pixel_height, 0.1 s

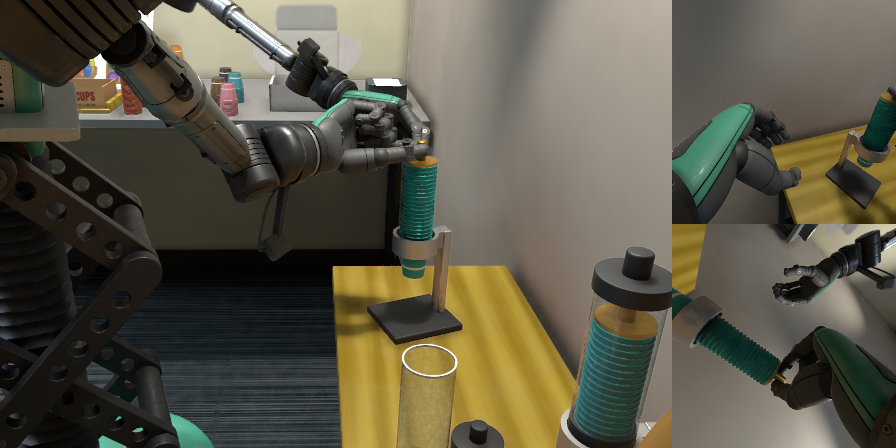R 98 214 731, 100 -2 6, -6 4 100, 2, tips 15 34 124, 16 58 126, 6 45 62, -10 43 56, -22 42 51. L 94 284 916, 22 72 -66, -96 28 -2, 41, tips 15 -19 124, 21 -75 125, 4 -75 125, -12 -76 122, -27 -78 109. Camera 456, 1 39 92, 100 -1 0

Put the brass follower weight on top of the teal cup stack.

R416145245500500500503t500498500i500502500m500499501r500500500l500500500 L395157172500500500499t500501500i500500500m500499500r500500500l500500500
